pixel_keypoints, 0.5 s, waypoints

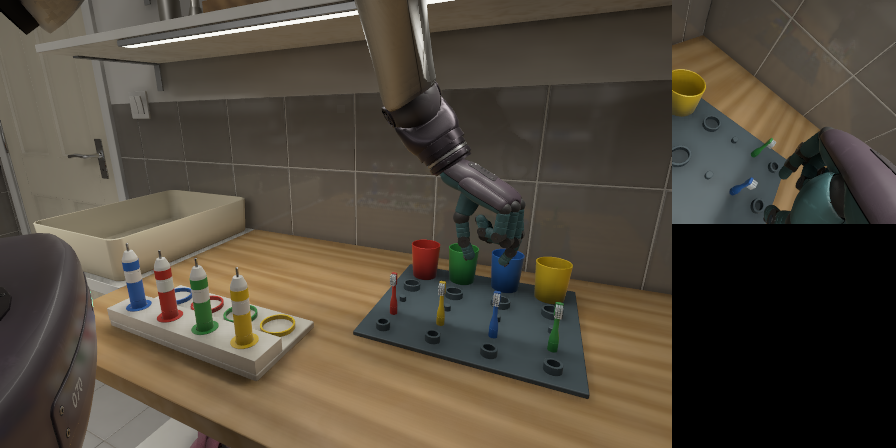R 213 42 539, 2 96 29, 89 12 -45, 18, tips 15 24 124, 15 70 126, 6 44 75, -10 40 66, -21 39 59. Base. Camera 351, -3 -96 -29

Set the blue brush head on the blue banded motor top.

R671461527651578525675584526t500500500i500500500m500500500r500499500l500500500 B500500500
